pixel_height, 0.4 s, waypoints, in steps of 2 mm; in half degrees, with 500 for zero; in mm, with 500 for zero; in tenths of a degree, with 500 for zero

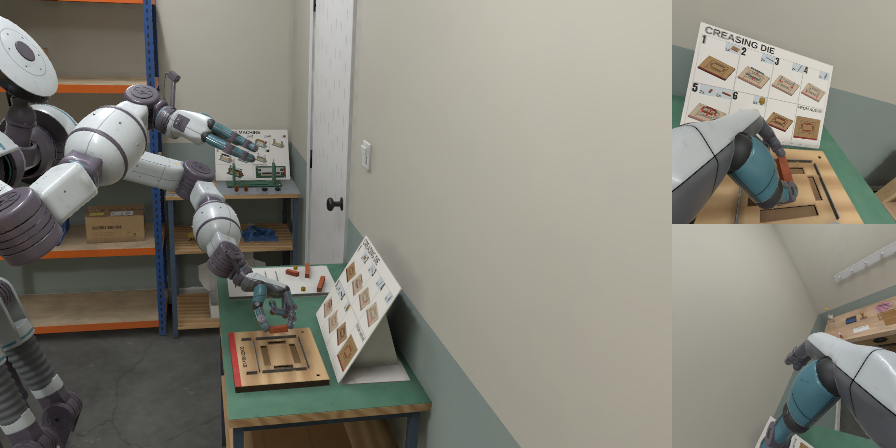R -209 293 1531, 84 43 32, 37 -2 -93, 119, tips 21 -14 152, 30 130 154, 6 130 155. L -131 814 1668, 23 67 -70, -95 1 -30, 28, tips 21 -25 153, 22 -91 155, 9 -55 79. Base. Camera 1729, 1 30 95, 100 -3 0

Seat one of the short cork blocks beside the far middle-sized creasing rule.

R241144718500500500500t500500500 L281340451500510500485t501492499i501507499m500500500 B500500500
